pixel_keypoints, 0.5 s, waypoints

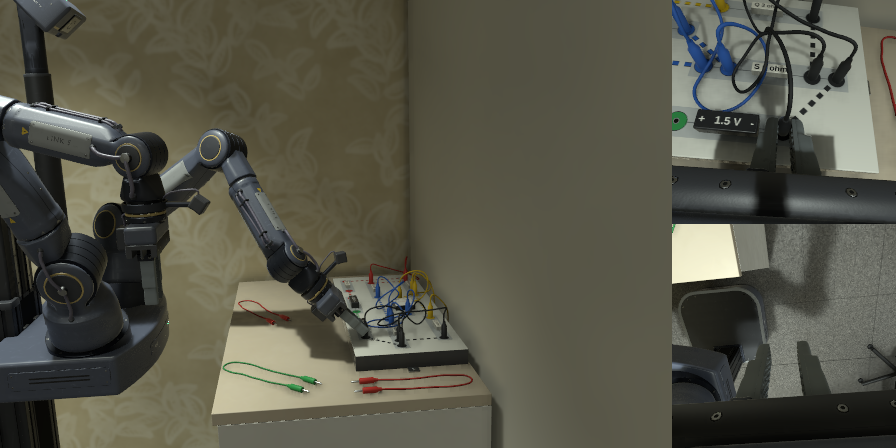R -293 112 1035, 4 98 20, 8 20 -98, 25. L 56 231 1429, 73 66 20, 10 18 -98, 11. Base. Camera 1371, -3 -98 -20

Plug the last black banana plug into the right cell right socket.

R311494500321596500315609500 L485601501526657495523647505 B500500500
